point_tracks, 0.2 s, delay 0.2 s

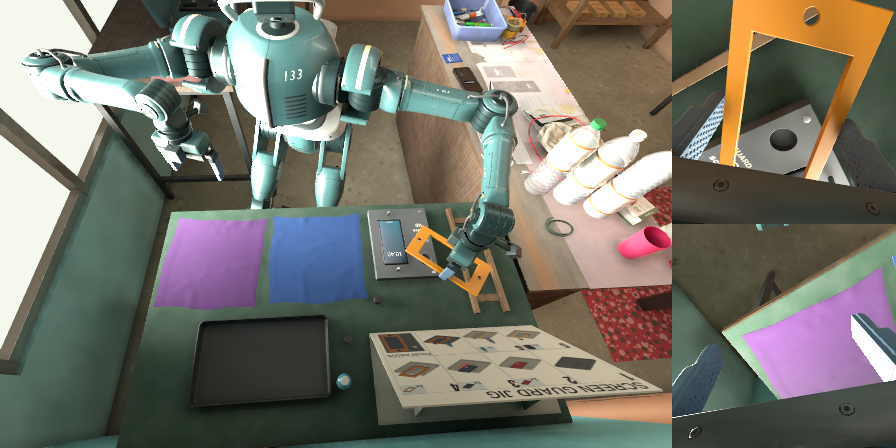R -350 -137 772, -4 49 87, 97 23 -9, 110. L 304 94 787, -3 49 87, -60 69 -41, 95. Base. Camera 798, 4 -49 -87
0: (177.4, 133.5, 0.667)
1: (173.3, 163.4, 0.778)
2: (221.0, 174.3, 0.766)
10: (472.6, 238.8, 0.682)
11: (442.6, 276.2, 0.764)
12: (462.3, 243.2, 0.810)
base: (0.000, 0.000, 0.000)

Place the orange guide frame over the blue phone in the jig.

0: (177.4, 133.5, 0.667)
1: (173.3, 163.3, 0.778)
2: (221.0, 174.2, 0.766)
10: (426.2, 222.5, 0.703)
11: (394.8, 250.0, 0.798)
12: (430.5, 238.6, 0.818)
